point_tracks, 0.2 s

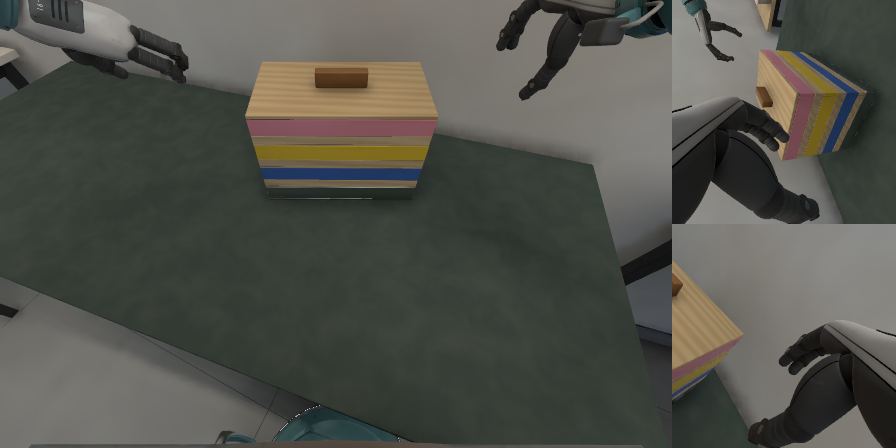R 256 -224 399, -6 27 96, -16 -95 26, 70, tips 15 4 125, 21 90 126, 4 89 125. L -270 -219 408, 0 -9 100, -100 0 0, 70, tips 15 -4 125, 21 -89 125, 4 -89 126. Base. Head 0 55. Camera 470, 0 -57 -82
0: (598.0, -33.3, 0.284)
1: (527.8, 90.4, 0.387)
2: (507.0, 38.4, 0.411)
3: (0.015, 0.004, 0.125)
4: (0.021, 0.090, 0.126)
5: (0.004, 0.089, 0.125)
10: (70.1, 18.2, 0.288)
11: (116.5, 70.8, 0.408)
12: (178.9, 71.1, 0.408)
13: (0.015, -0.004, 0.125)
14: (0.021, -0.089, 0.125)
15: (0.004, -0.089, 0.126)
base: (0.000, 0.000, 0.000)
head: (0.001, 0.958)

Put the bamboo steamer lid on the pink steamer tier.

0: (601.8, -33.1, 0.283)
1: (530.5, 90.6, 0.387)
2: (509.6, 38.7, 0.410)
10: (69.4, 18.1, 0.288)
11: (116.0, 70.8, 0.408)
12: (178.5, 71.1, 0.408)
15: (0.004, -0.089, 0.125)
